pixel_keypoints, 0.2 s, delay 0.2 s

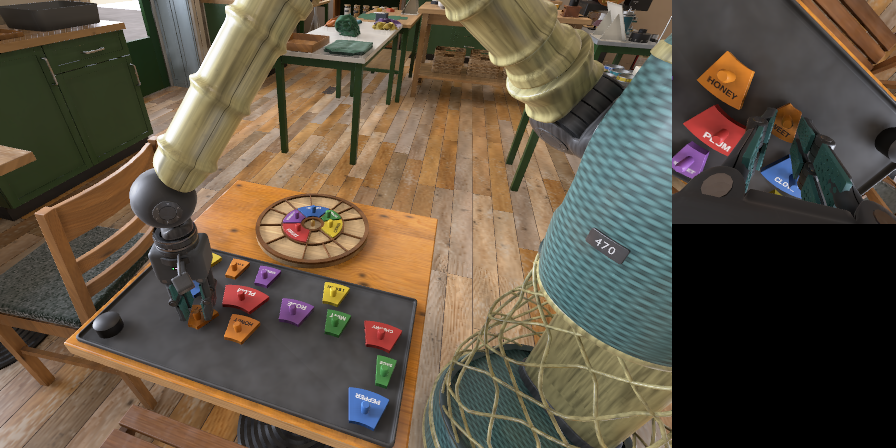R -254 146 644, -3 80 61, -100 2 -8, 30. Base. Camera 1299, 3 -79 -61

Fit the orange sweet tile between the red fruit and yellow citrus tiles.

R346545501367617499355618503 B500500500
